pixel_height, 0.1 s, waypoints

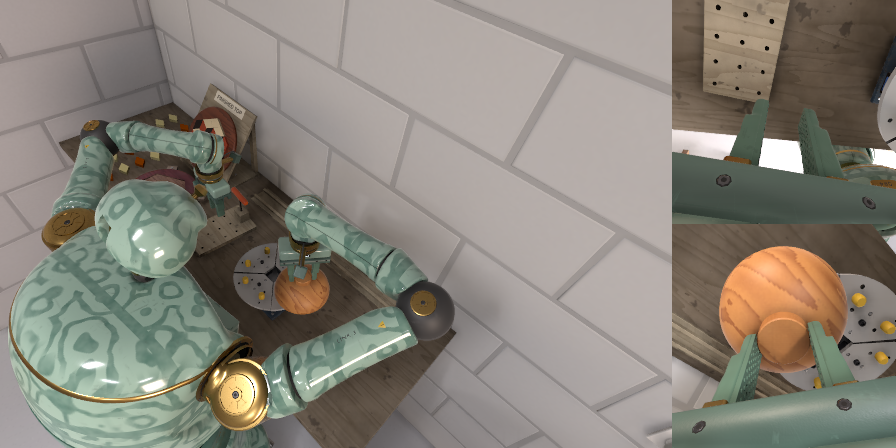R 0 761 501, 0 100 -1, -99 0 -17, 43. L -253 800 733, 0 100 0, 64 0 -77, 29. Base. Camera 992, 8 75 66, 99 -10 0

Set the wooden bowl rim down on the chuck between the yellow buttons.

R280253229502500500490 L216207193500500500500 B500499500
